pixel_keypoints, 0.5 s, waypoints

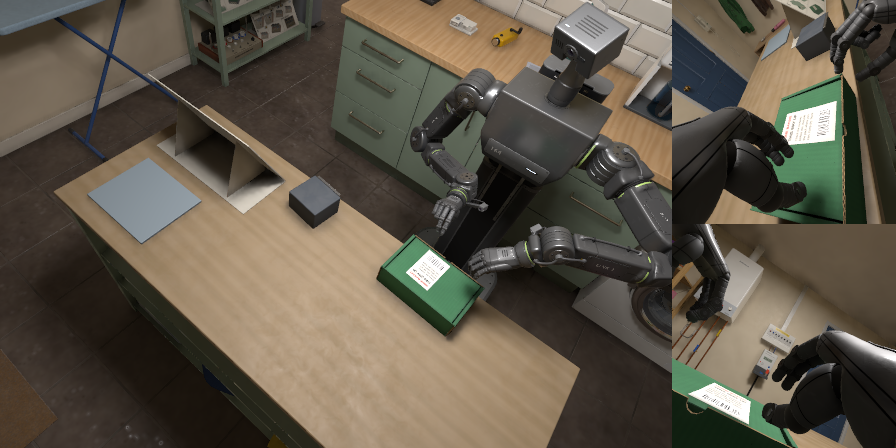R 305 19 1216, -46 89 -5, -34 -22 -92, 21, tips 13 22 104, 20 56 105, 6 56 105, -8 34 56, -18 33 49. L 383 119 1114, -21 57 80, 97 21 10, 26, tips 13 -20 104, 18 -58 105, 4 -58 105, -10 -59 102, -23 -61 92. Base. Camera 1918, 12 -58 -81

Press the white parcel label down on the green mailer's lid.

R624448488607506491605500484t500499500i500500500m500500500r500500500l499500499 L669524485653563486638559487t500500501m500500500l500500500 B500500500
